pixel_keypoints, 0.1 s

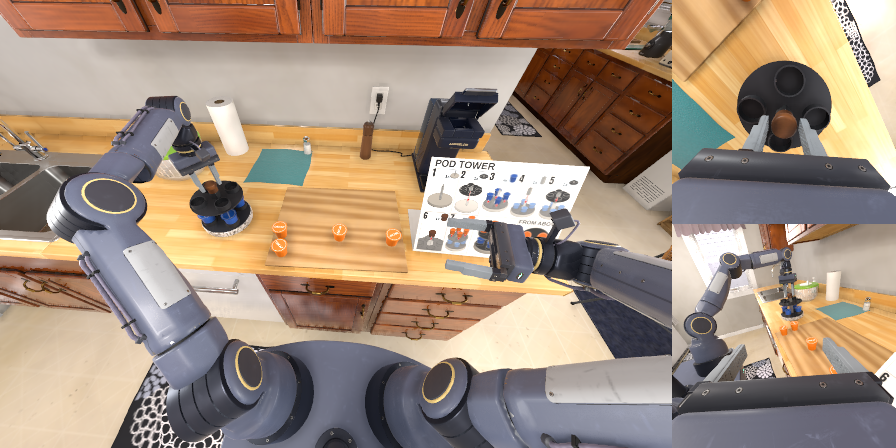R 244 38 466, -93 -14 35, 35 -68 65, 110. L -400 -126 710, 0 63 77, -71 54 -44, 43. Base. Camera 1548, 0 -63 -77

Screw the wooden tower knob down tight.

R685542500 L355389500367449493380430507 B500500500
